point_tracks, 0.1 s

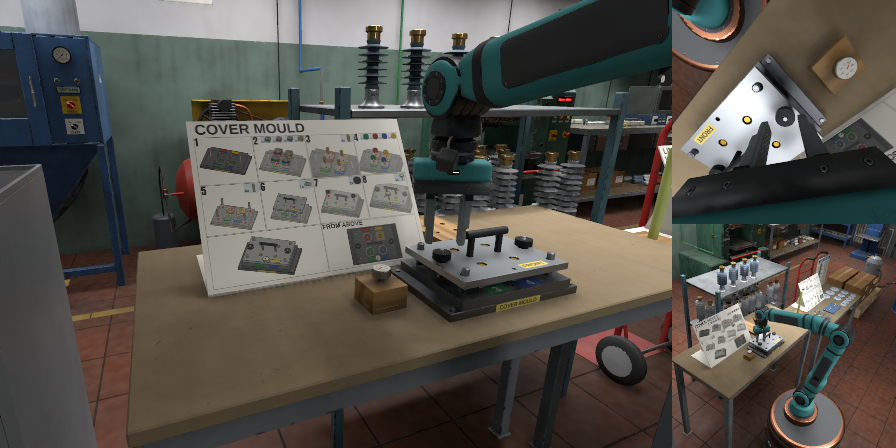R 173 19 666, -1 95 30, -99 -4 11, 38. Base. Camera 315, 1 -95 -30
0: (450.8, 159.6, 0.630)
1: (462.6, 235.9, 0.663)
2: (425.2, 234.1, 0.669)
base: (0.000, 0.000, 0.000)

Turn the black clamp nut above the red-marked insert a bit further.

0: (448.4, 173.6, 0.635)
1: (459.9, 248.1, 0.670)
2: (423.4, 247.3, 0.672)
